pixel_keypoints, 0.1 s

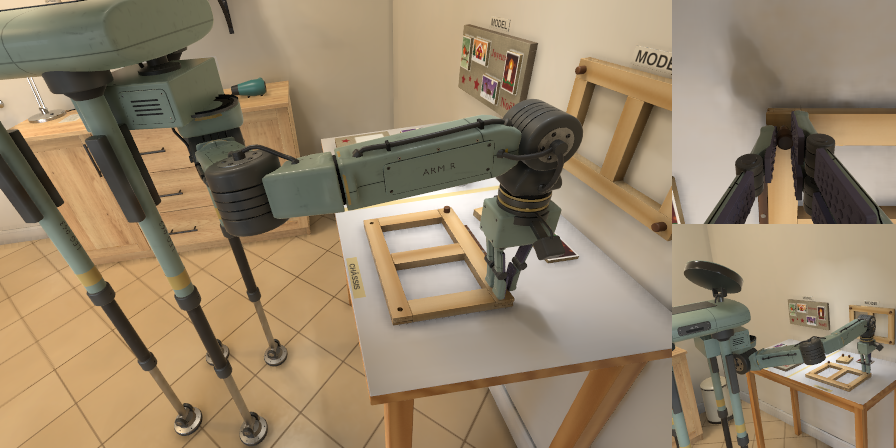R 268 91 571, 10 81 58, -99 15 -3, 11. Base. Camera 478, -10 -81 -58

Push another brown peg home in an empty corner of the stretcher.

R679494503671583502659586503
